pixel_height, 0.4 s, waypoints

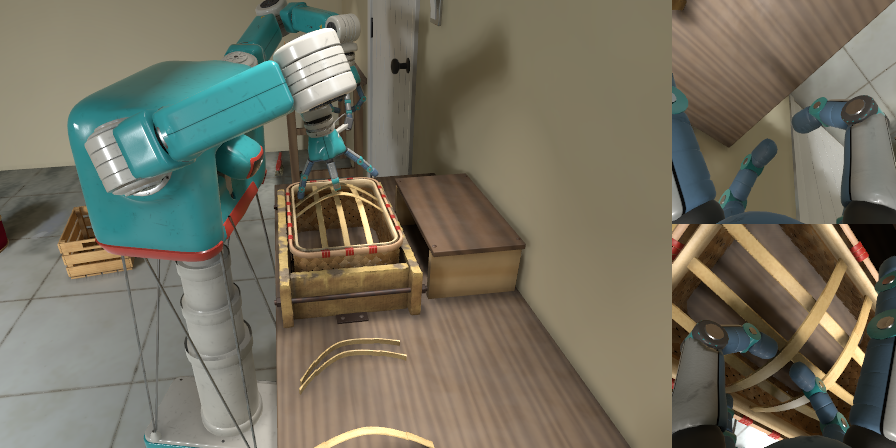R -12 458 980, 22 98 2, 12 -1 -99, 18, tips 0 -16 111, 86 0 117, 0 16 111, -81 0 119. L 11 402 1325, 0 100 0, -99 0 -12, 21, tips 0 17 111, 96 0 109, 0 -17 111, -96 0 109. Base. Camera 628, -2 49 87, 100 3 0

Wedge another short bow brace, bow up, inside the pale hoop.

R335183175500500500502t500499500i511500491m500502500r485500490 L344112227500500500499t500500500i500500500m500500500r500500499 B500500500
